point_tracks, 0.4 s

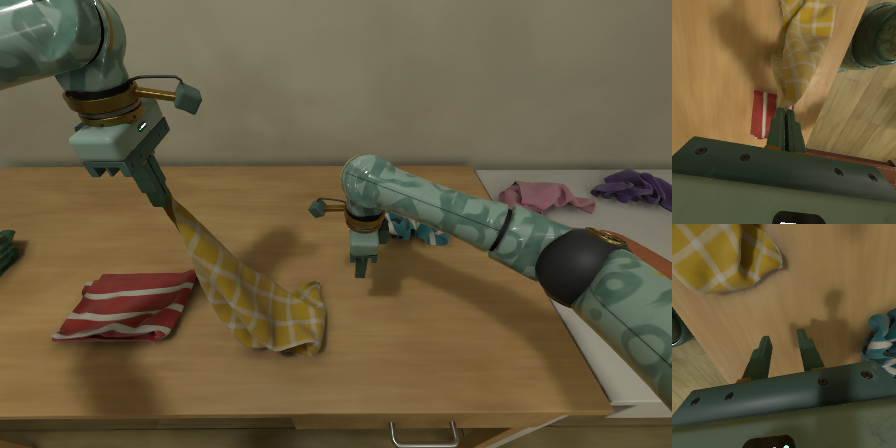R 49 81 600, 0 71 70, 3 -70 71, 36. L -254 -41 424, 0 71 71, 1 71 -71, 2. Base. Head 0 45. Camera 1407, 0 -71 -71
0: (362.6, 220.4, 0.515)
1: (359.4, 273.9, 0.580)
2: (358.5, 252.2, 0.619)
10: (114.7, 114.6, 0.339)
11: (155.8, 199.9, 0.416)
12: (162.1, 190.2, 0.432)
base: (0.000, 0.000, 0.000)
head: (0.000, 0.784)

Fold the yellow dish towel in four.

0: (330.4, 226.9, 0.541)
1: (332.4, 277.0, 0.606)
2: (330.2, 256.0, 0.645)
10: (114.5, 114.7, 0.339)
11: (155.6, 200.1, 0.416)
12: (162.1, 190.1, 0.432)
head: (-0.001, 0.785)
